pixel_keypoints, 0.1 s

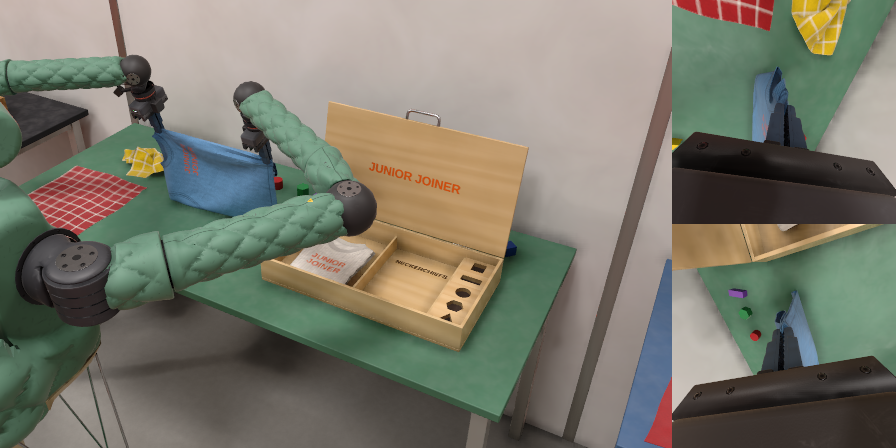R -193 -184 1921, 13 67 73, -47 69 -55, 3. L -537 -292 2081, 13 67 73, 47 -69 55, 3. Base. Camera 1172, 0 -83 -56

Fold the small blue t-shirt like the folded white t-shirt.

R416368497430411499423422497 L305323497323364499316374497 B500500500
